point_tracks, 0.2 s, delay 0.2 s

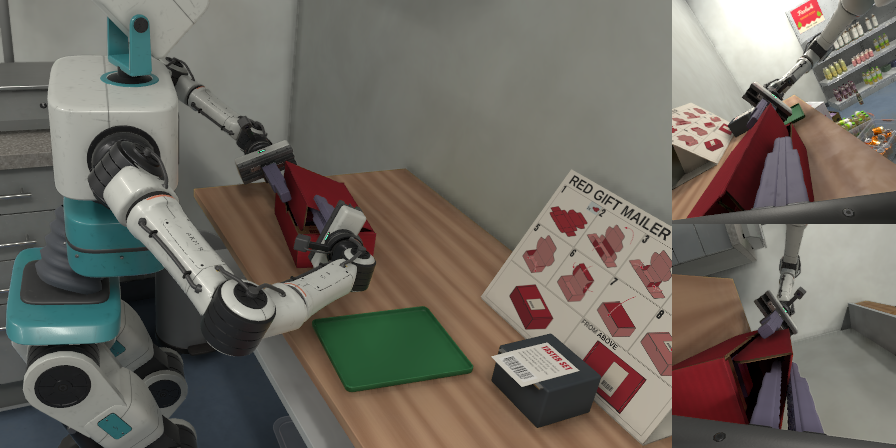R -35 -38 1452, -26 -45 85, 47 -83 -30, 8. L -110 -63 1528, 36 55 -75, -91 37 -16, 0. Base. Camera 748, 10 -89 -45
0: (333.0, 231.6, 1.350)
1: (314.3, 209.9, 1.457)
2: (320.7, 198.1, 1.448)
10: (267.3, 165.6, 1.618)
11: (279.1, 195.0, 1.526)
12: (287.8, 191.6, 1.529)
base: (0.000, 0.000, 0.000)

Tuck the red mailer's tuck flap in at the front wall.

0: (330.5, 234.7, 1.354)
1: (312.1, 210.5, 1.458)
2: (316.3, 202.1, 1.452)
10: (267.4, 169.1, 1.623)
11: (279.5, 199.0, 1.532)
12: (288.3, 195.5, 1.535)
